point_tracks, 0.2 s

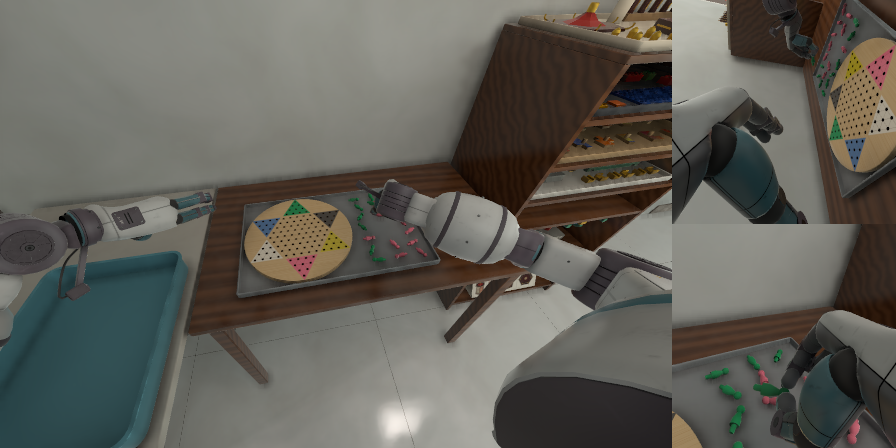R 145 -63 863, -25 38 89, 58 -68 45, 0, tips 24 43 133, 27 70 136, 9 55 83. L -373 -17 594, -11 -9 99, -92 39 -7, 119, tips 21 14 152, 30 -130 154, 6 -130 154. Base. Camera 684, 0 -69 -72
0: (392.4, 187.4, 0.755)
1: (375.3, 206.8, 0.858)
2: (378.2, 203.0, 0.867)
3: (0.024, 0.043, 0.133)
4: (0.027, 0.070, 0.136)
5: (0.009, 0.055, 0.083)
10: (146.7, 219.4, 0.475)
11: (150.5, 227.0, 0.589)
12: (206.7, 204.6, 0.598)
13: (0.021, 0.014, 0.152)
14: (0.030, -0.130, 0.154)
15: (0.006, -0.130, 0.154)
base: (0.000, 0.000, 0.000)

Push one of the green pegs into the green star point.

0: (367.3, 178.7, 0.766)
1: (359.0, 201.5, 0.868)
2: (360.2, 196.8, 0.878)
3: (0.025, 0.052, 0.129)
4: (0.028, 0.063, 0.132)
5: (0.009, 0.055, 0.082)
10: (146.5, 219.4, 0.476)
11: (150.6, 226.9, 0.590)
12: (206.6, 204.7, 0.599)
13: (0.021, 0.013, 0.152)
